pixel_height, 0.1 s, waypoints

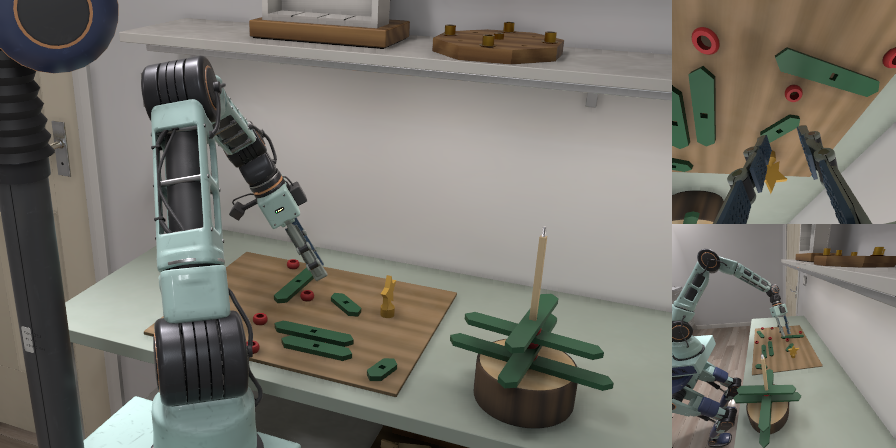R -31 646 1373, 47 88 7, -15 1 99, 40. Base. Camera 746, 1 38 93, 100 -2 0

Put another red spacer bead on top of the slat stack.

R304269075501502499500 B500500500
